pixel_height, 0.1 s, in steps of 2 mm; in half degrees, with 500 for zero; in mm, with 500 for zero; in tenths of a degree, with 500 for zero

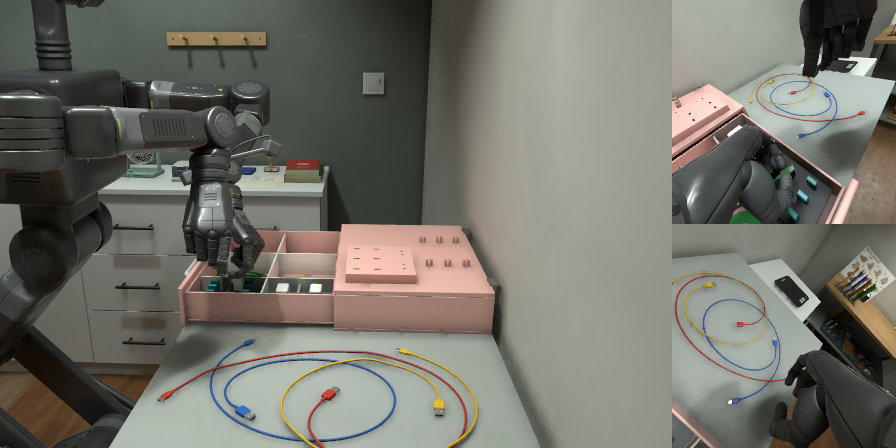R -186 358 891, -3 98 20, 12 20 -97, 14, tips 17 27 106, 17 68 108, 6 44 74, -10 40 66, -21 39 60. L -207 445 1032, -25 91 -33, -85 -4 53, 1, tips 19 -34 107, 18 -55 109, 6 -45 63, -10 -43 56, -22 -41 51. Base. Camera 1324, 0 31 95, 100 0 0

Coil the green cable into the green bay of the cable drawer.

R223264483500500500499t500500500i499500500m500500500r500500500l501500500 L234268438504518496499t501489494i503512492m500501500r500500500l501501501 B500500500
